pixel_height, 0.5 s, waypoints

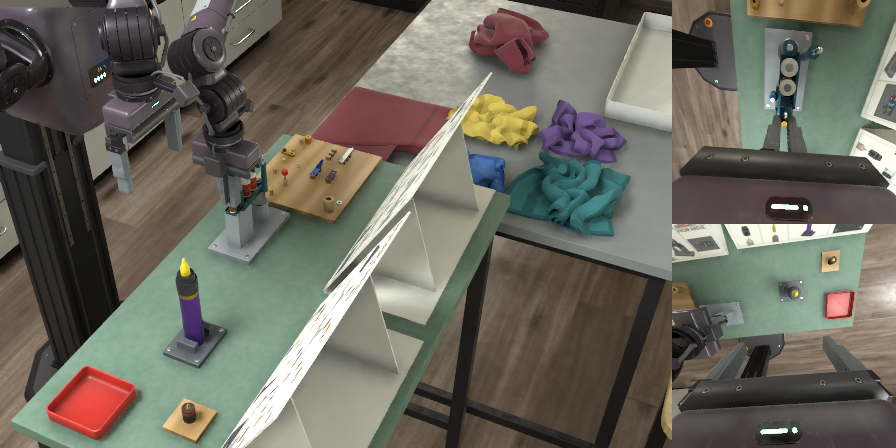R -269 720 1018, 0 100 0, -44 0 -90, 110. L -184 920 1195, 1 100 1, 90 0 -44, 9. Base. Camera 1047, 0 63 77, 100 0 0

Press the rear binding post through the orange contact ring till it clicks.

R150162328500500500500 L230199122500500500495 B500500500
